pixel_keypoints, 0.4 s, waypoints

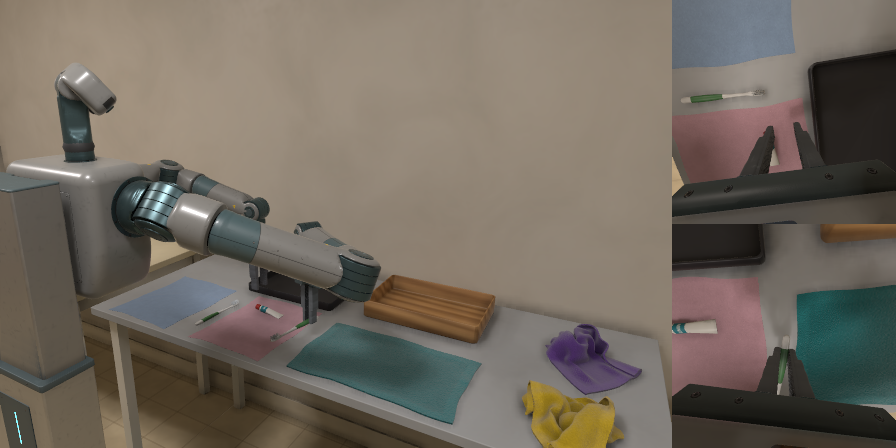R -78 278 1432, -1 96 28, 75 19 -63, 14. L -258 201 1630, 0 96 29, 49 -26 83, 36. Base. Camera 1532, 1 -96 -28

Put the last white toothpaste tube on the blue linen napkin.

R468575514467627514470633513 L412516567420558570409568568 B500500500
